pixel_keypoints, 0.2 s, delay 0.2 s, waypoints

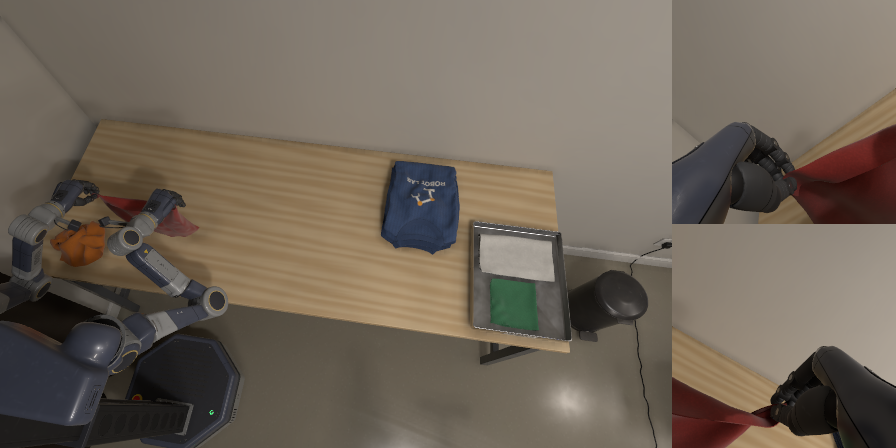R -520 -68 1259, 14 0 99, 26 -96 -4, 0, tips 14 39 125, 21 51 126, 3 48 126, -13 47 121, -28 49 109. L -785 -95 1281, 10 -1 100, -16 99 2, 0, tips 16 -43 124, 21 -58 124, 4 -51 126, -13 -50 122, -28 -51 109. Base. Camera 1460, -1 -42 -91

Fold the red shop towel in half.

R315463501336473501339459501t502515495i499492496m501495498r500500500l500500500 L231449501259459501260449501t500491497i500502499m500504498r500500500l500499500 B561413498
